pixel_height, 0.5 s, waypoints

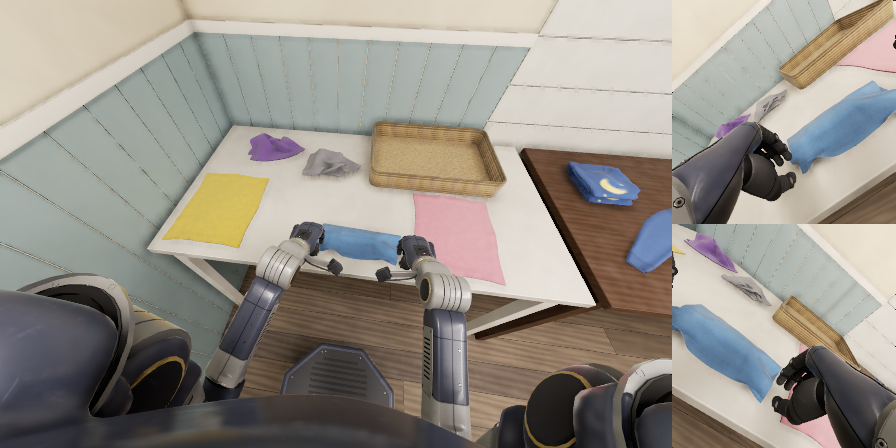R 186 576 287, -1 98 22, 10 -22 97, 15, tips 15 32 124, 21 62 125, 4 62 126, -12 63 122, -28 65 109. L -54 577 327, 8 98 21, -21 22 -95, 16, tips 15 -32 124, 21 -63 125, 4 -63 125, -13 -63 122, -28 -65 109. Base. Head 8 55. Camera 662, 0 82 57, 100 0 0

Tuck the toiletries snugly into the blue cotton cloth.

R403257088499500500510t500493500i500507500m500507500r500507500l500507500 L318244088498500501513t500510500i500491500m500491500r500491500l500491500 B500500500 E500500
